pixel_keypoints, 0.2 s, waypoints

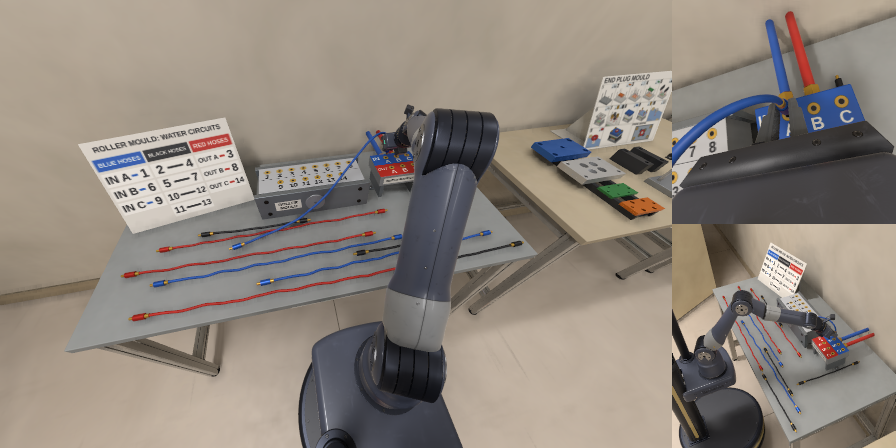R 199 -287 844, -15 -8 99, 98 -16 13, 15. Base. Head -11 50. Camera 1425, 0 -64 -77

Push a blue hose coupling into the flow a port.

R565372501549386502554385500
